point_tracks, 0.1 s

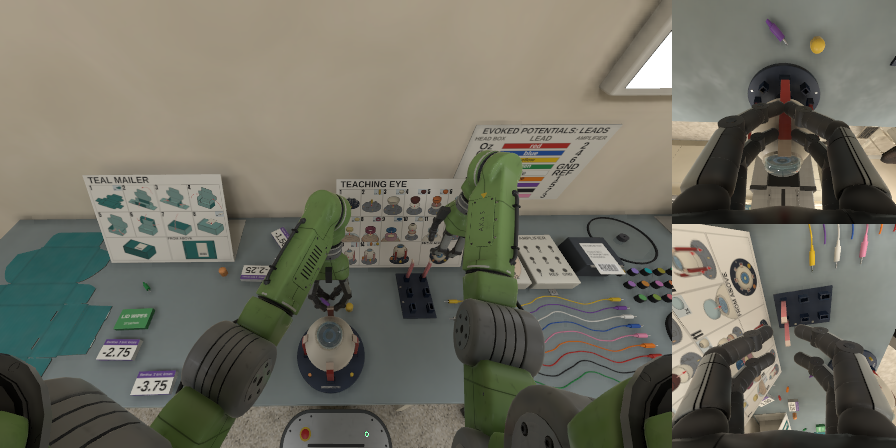R 280 56 713, -12 63 77, -11 76 -64, 23, tips 19 -19 147, 18 20 147, -18 20 147, -18 -19 146. L -16 193 663, 1 87 50, 100 -1 1, 0, tips 18 6 146, 18 -7 146, -18 -13 147, -18 16 146. Base. Head 0 50. Camera 788, 0 -64 -77
0: (460.4, 214.6, 0.621)
1: (437.6, 237.3, 0.727)
2: (439.8, 250.1, 0.700)
3: (0.019, -0.019, 0.147)
4: (0.018, 0.020, 0.147)
5: (-0.018, 0.020, 0.147)
6: (-0.018, -0.019, 0.146)
10: (327.9, 261.8, 0.603)
11: (332.7, 299.8, 0.663)
12: (324.8, 299.9, 0.663)
13: (0.018, 0.006, 0.146)
14: (0.018, -0.007, 0.146)
15: (-0.018, -0.013, 0.147)
16: (-0.018, 0.016, 0.146)
base: (0.000, 0.000, 0.000)
head: (0.001, 0.873)

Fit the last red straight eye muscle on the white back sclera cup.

0: (460.3, 214.6, 0.622)
1: (437.5, 237.2, 0.727)
2: (439.8, 250.1, 0.700)
4: (0.018, 0.019, 0.147)
5: (-0.018, 0.019, 0.146)
6: (-0.018, -0.020, 0.146)
10: (327.4, 262.5, 0.610)
11: (332.2, 301.1, 0.667)
12: (324.3, 301.2, 0.666)
13: (0.018, 0.004, 0.145)
14: (0.018, -0.003, 0.144)
15: (-0.018, -0.007, 0.145)
16: (-0.018, 0.010, 0.145)
head: (-0.002, 0.873)
